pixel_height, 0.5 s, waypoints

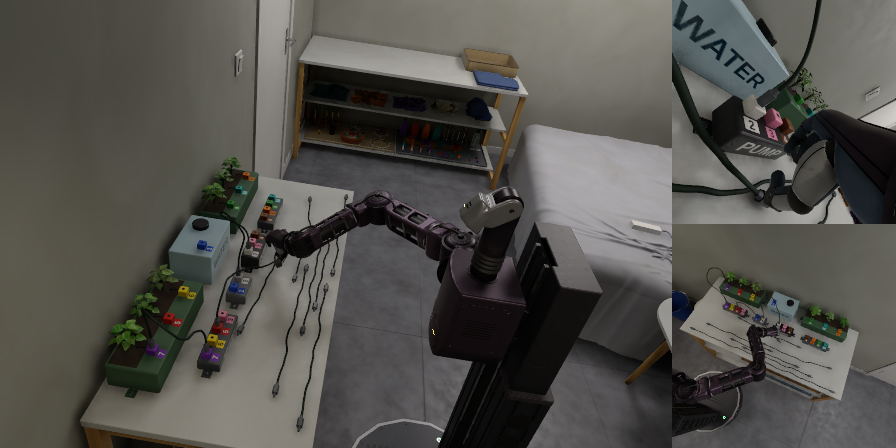R -84 1015 1286, -9 91 40, -67 -35 65, 14, tips 14 21 91, 14 58 91, 5 37 62, -9 34 55, -18 32 50. Base. Camera 1075, 7 57 82, 99 -12 0

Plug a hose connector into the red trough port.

R276259007510483494501i500500500m500500500l500500500 B500500500
